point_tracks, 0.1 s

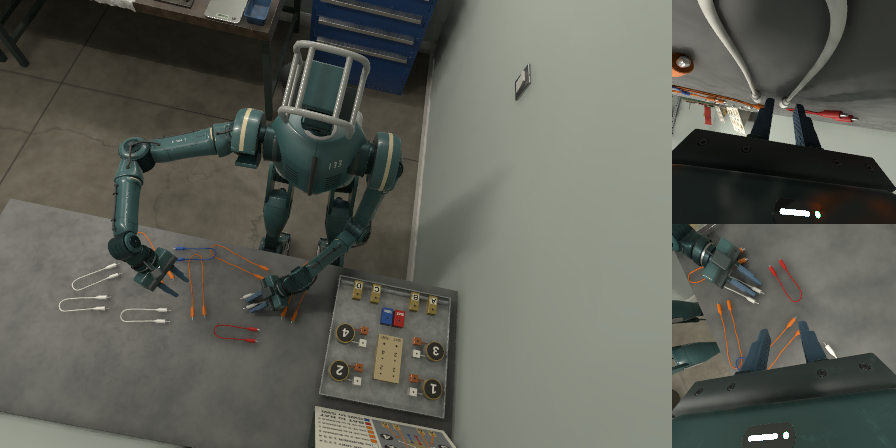R -460 182 1200, 40 60 69, -45 79 -42, 40. L -284 275 1389, -82 48 31, 38 86 -34, 28. Base. Camera 2203, 12 -41 -91
0: (148.5, 263.3, 1.117)
1: (184.2, 276.5, 1.213)
2: (171.6, 293.9, 1.187)
10: (278.8, 288.7, 1.353)
11: (253.4, 310.6, 1.381)
12: (249.0, 297.5, 1.397)
base: (0.000, 0.000, 0.000)

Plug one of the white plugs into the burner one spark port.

0: (148.5, 263.3, 1.117)
1: (184.2, 276.4, 1.212)
2: (171.6, 293.9, 1.187)
10: (278.7, 288.5, 1.354)
11: (253.5, 310.6, 1.382)
12: (249.0, 297.6, 1.398)
